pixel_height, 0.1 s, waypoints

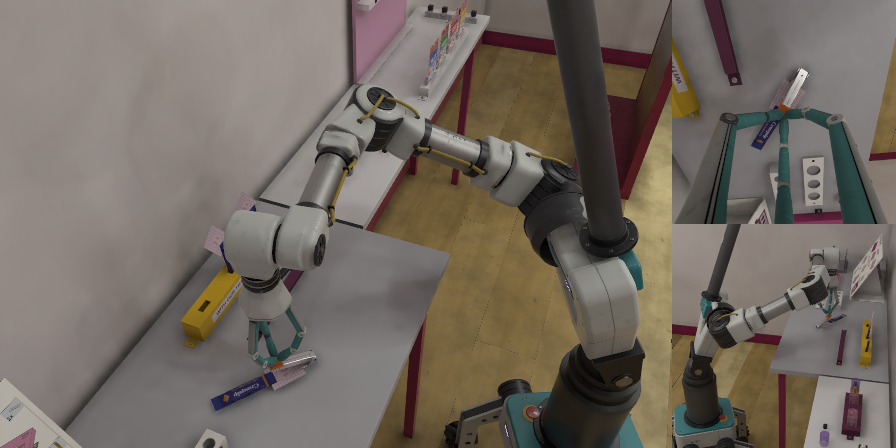R -143 879 615, 0 100 0, 49 0 -87, 3, tips 0 -8 199, 6 4 199, -7 4 199. Base. Camera 947, -3 68 74, 100 4 0

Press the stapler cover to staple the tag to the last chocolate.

R274355068500500500501t500500500i500500500m499501500 B500499500
